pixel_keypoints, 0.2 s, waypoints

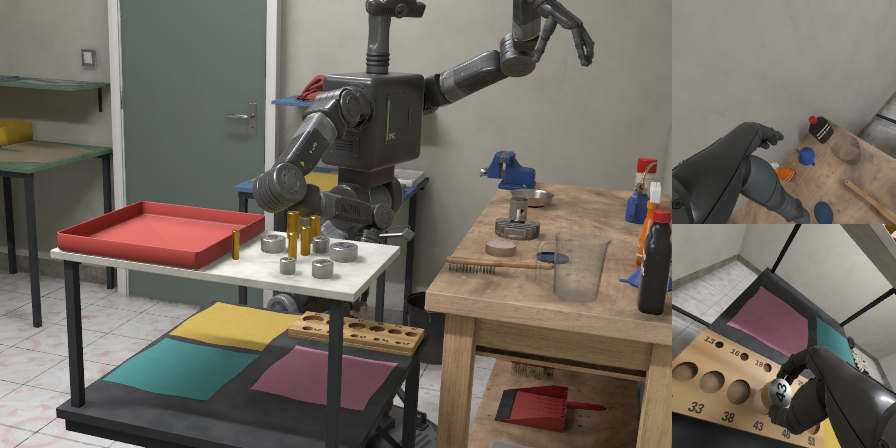R 55 194 1995, -3 97 25, -47 20 -86, 35, tips 15 20 124, 24 71 125, 6 70 125, -10 43 56, -22 41 51. L 535 -392 1940, -3 97 25, -83 -17 54, 96, tips 15 12 123, 21 -106 124, 4 -106 125, -13 -107 122, -28 -104 102. Base. Camera 767, 3 -97 -25

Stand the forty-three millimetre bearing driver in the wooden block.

R522554505524620502517626508t502521495i499489498m500490497r500499500l500500500 L727176500 B500500500
